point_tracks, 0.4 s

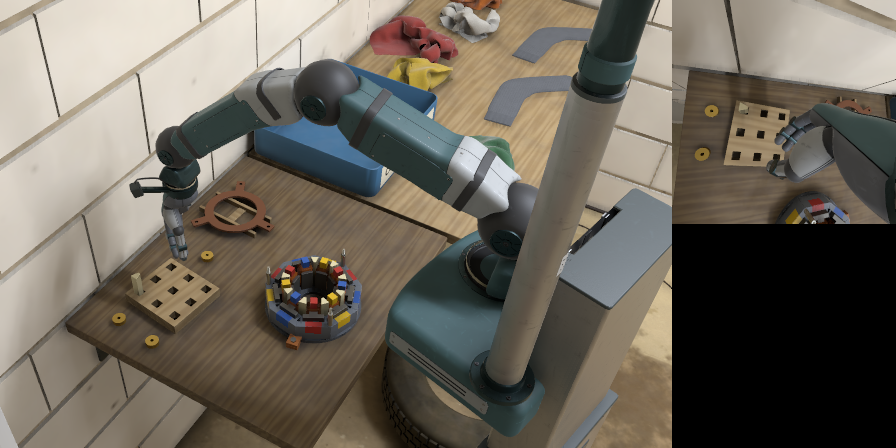R -305 55 1505, 15 98 16, -33 -10 94, 25, tips 15 27 125, 24 67 125, 6 67 125. Base. Camera 1214, 5 -73 -68
0: (168.8, 191.1, 1.486)
1: (181.8, 252.6, 1.484)
2: (178.6, 249.5, 1.527)
3: (0.015, 0.027, 0.125)
4: (0.024, 0.067, 0.125)
5: (0.006, 0.067, 0.125)
base: (0.000, 0.000, 0.000)

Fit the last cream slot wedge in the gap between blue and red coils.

0: (161.8, 206.0, 1.493)
1: (136.8, 263.6, 1.489)
2: (149.3, 261.6, 1.532)
3: (0.016, 0.028, 0.125)
4: (0.024, 0.068, 0.126)
base: (0.000, 0.000, 0.001)
